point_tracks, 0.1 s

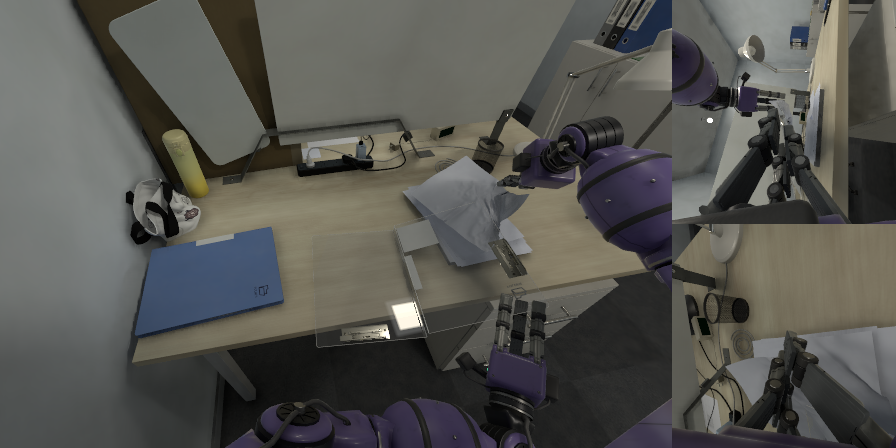R 464 -105 736, 10 16 98, -15 98 -15, 0. L 366 166 560, 42 -76 49, 32 64 70, 1. Camera 599, 0 -69 -72
0: (542.1, 166.0, 0.618)
1: (513.8, 179.0, 0.737)
2: (513.3, 186.4, 0.734)
10: (513.6, 368.4, 0.501)
11: (519.6, 309.1, 0.568)
12: (521.0, 304.6, 0.553)

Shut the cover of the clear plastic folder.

0: (559.2, 169.9, 0.598)
1: (527.4, 183.8, 0.717)
2: (527.0, 191.3, 0.714)
10: (514.0, 367.5, 0.495)
11: (520.6, 306.7, 0.559)
12: (521.4, 302.4, 0.545)
